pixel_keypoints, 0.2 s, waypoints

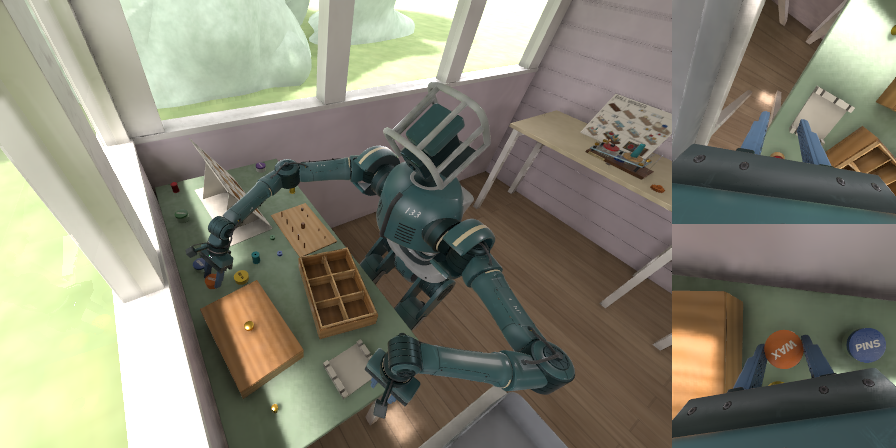R -421 189 1033, -31 85 43, -78 -48 40, 48. L 115 404 734, -9 71 70, -74 -51 43, 40. Base. Camera 949, 8 -71 -70

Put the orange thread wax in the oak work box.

R388530476390580479378569471 L557718501 B499500500
